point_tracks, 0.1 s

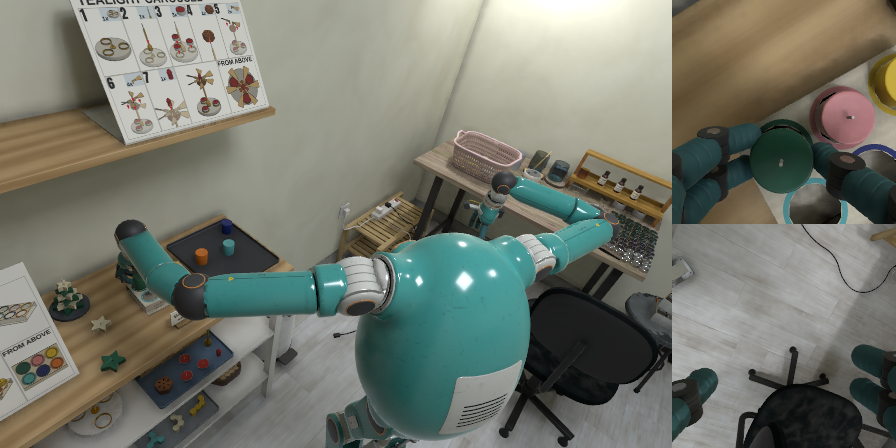R 470 36 1439, -13 68 72, 19 -70 69, 84, tips 0 -51 145, 12 50 146, -12 50 146. L -559 149 1215, -28 53 80, 94 -1 33, 30, tips 0 24 145, 12 -22 146, -12 -24 147. Base. Camera 1807, 17 -78 -60
0: (488.0, 208.8, 1.352)
1: (474.5, 245.0, 1.403)
2: (473.5, 223.1, 1.475)
3: (0.000, -0.051, 0.145)
4: (0.012, 0.050, 0.146)
5: (-0.012, 0.050, 0.146)
10: (135.2, 255.5, 1.119)
11: (148.8, 274.9, 1.223)
12: (129.6, 275.7, 1.207)
13: (0.000, 0.024, 0.145)
14: (0.012, -0.022, 0.146)
15: (-0.012, -0.024, 0.147)
base: (0.000, 0.000, 0.000)

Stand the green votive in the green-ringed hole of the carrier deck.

0: (488.0, 208.9, 1.352)
1: (474.5, 244.9, 1.403)
2: (473.6, 223.2, 1.474)
10: (135.4, 256.9, 1.122)
11: (146.1, 276.2, 1.224)
12: (132.7, 276.8, 1.212)
13: (0.000, 0.017, 0.144)
14: (0.012, -0.018, 0.146)
15: (-0.012, -0.017, 0.145)
